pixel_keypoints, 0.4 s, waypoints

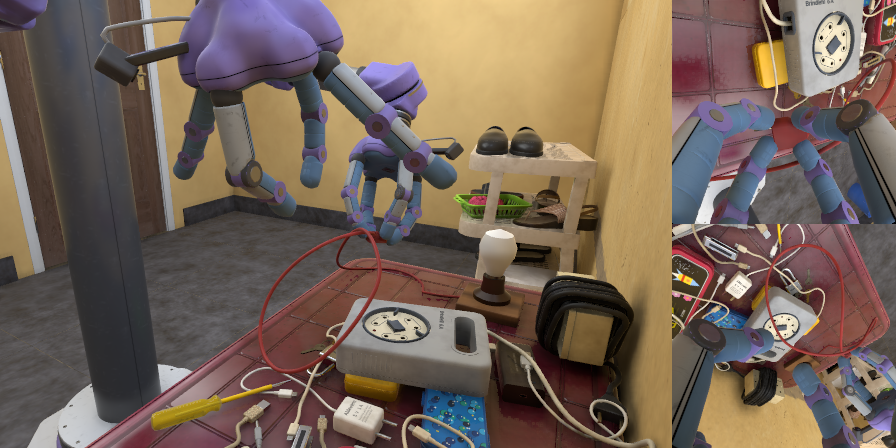R -39 -39 410, 19 82 54, 39 -56 73, 33, tips 0 -27 178, 143 0 160, 0 26 179, -143 0 160. L 71 11 681, -16 95 -26, 41 -18 -89, 25, tips 0 23 180, 24 -2 180, 1 -21 179, -27 0 180. Camera 893, 1 -96 -29

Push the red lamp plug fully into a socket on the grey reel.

R467333708498480730510429702t500500500i503500497m500500500r497500497 L547404454543488416530499393t500485493i478501488m499519489r523500488
